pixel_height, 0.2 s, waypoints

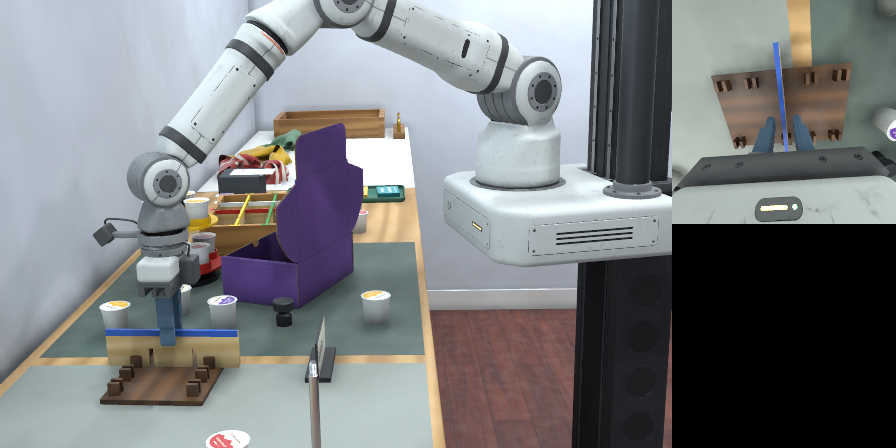R -251 449 1167, 0 100 0, 11 0 99, 24. Base. Camera 509, -1 25 97, 100 3 0

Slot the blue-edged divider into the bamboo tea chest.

R171341046500500500500 B500500500
